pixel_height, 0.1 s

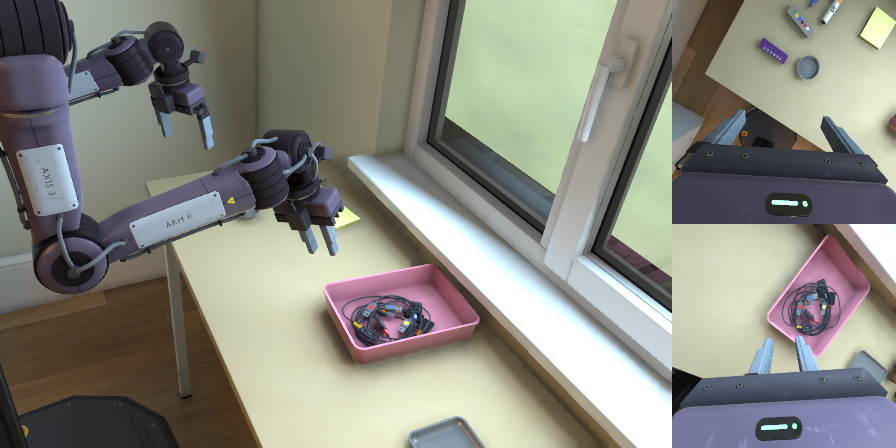R 21 651 884, 33 94 8, 87 -26 -42, 32. L -277 608 1194, 14 99 7, 84 -8 -54, 110. Base. Camera 822, 4 56 83, 100 -7 0

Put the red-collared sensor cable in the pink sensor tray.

done
